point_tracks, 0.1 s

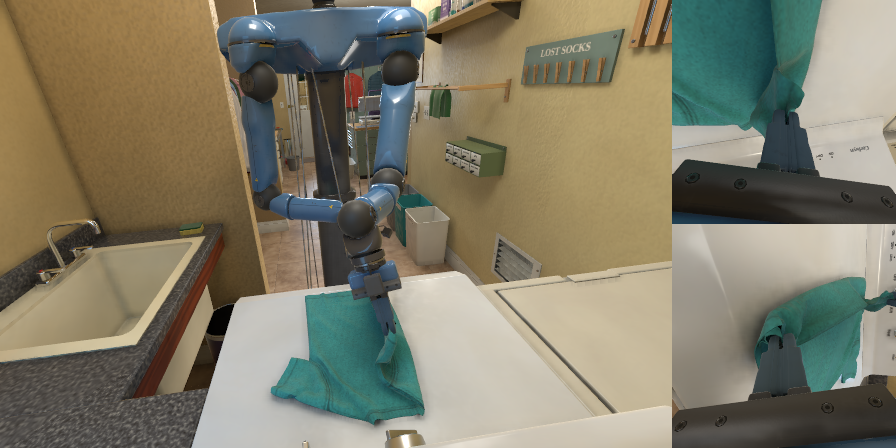R 93 161 874, 18 88 -44, 2 -45 -89, 2. L 104 204 615, 29 96 0, 94 -28 -18, 2. Base. Camera 1478, -7 -91 -40
0: (358.8, 241.5, 0.926)
1: (367.6, 281.2, 0.884)
2: (368.5, 279.0, 0.864)
10: (370.4, 267.7, 0.615)
11: (393.1, 324.4, 0.613)
12: (382.2, 326.8, 0.617)
base: (0.000, 0.000, 0.000)

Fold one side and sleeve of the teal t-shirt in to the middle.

0: (358.9, 241.5, 0.926)
1: (367.7, 281.1, 0.883)
2: (368.5, 279.1, 0.865)
10: (385.7, 260.7, 0.606)
11: (403.3, 319.0, 0.609)
12: (393.3, 320.9, 0.611)
